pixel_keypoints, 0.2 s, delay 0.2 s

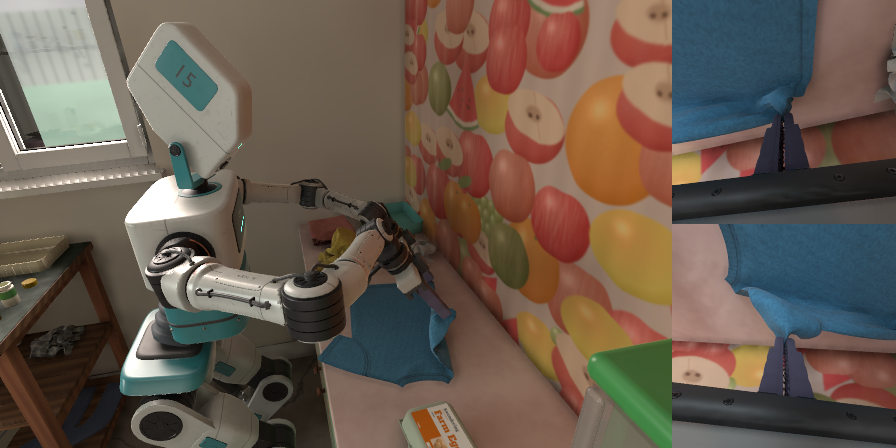R 250 201 912, 65 68 33, -1 -42 91, 3. L 269 152 1145, 66 68 32, -1 -42 91, 3. Base. Camera 701, -8 -90 -43

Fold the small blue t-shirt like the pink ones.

R551590510586638510584632503 L557539504582574499584578506 B500500500
